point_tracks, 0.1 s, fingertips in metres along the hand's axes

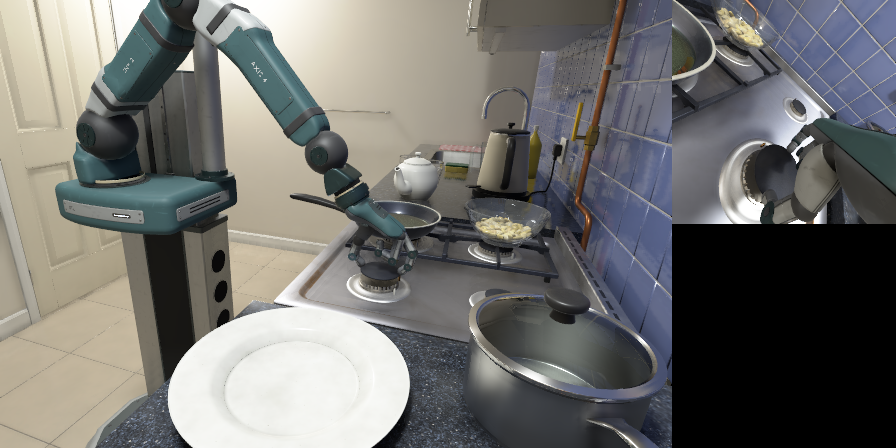R 82 85 739, -6 94 34, 94 17 -29, 41, tips 16 10 114, 15 87 114, 6 45 63. Camera 336, 2 -94 -33
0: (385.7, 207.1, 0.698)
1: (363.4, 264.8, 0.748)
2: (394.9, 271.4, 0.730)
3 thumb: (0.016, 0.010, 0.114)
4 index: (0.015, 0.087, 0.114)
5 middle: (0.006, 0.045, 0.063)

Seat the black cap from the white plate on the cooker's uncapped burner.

0: (386.4, 209.7, 0.706)
1: (367.9, 267.5, 0.753)
2: (391.6, 272.3, 0.740)
3 thumb: (0.016, 0.021, 0.112)
4 index: (0.017, 0.072, 0.112)
